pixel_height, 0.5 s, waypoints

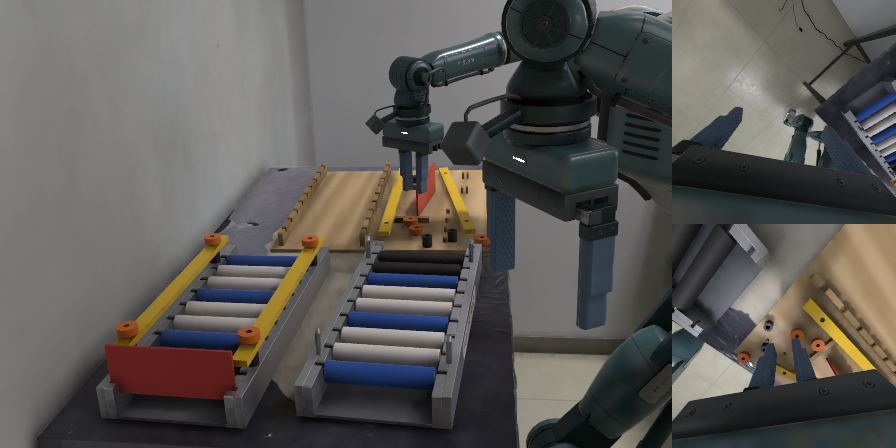R 119 468 1455, 1 100 0, -73 1 69, 22. L 150 280 598, 1 100 0, -37 0 93, 110. Base. Camera 590, -2 35 94, 100 6 0

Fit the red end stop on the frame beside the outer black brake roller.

R423161106500449500500 L542281310 B500500500
